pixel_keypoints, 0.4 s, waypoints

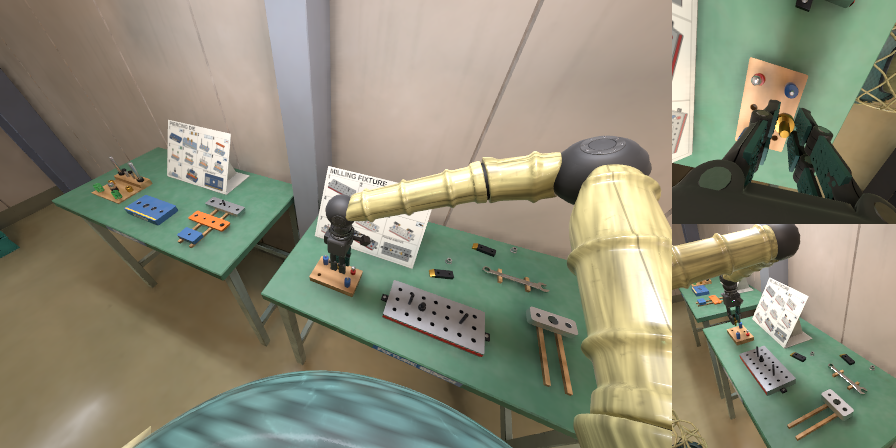R 14 130 814, -1 71 70, -41 64 -65, 21. Base. Camera 1643, 0 -71 -70

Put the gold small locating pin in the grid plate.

R552540441548571443545583450 B500500500
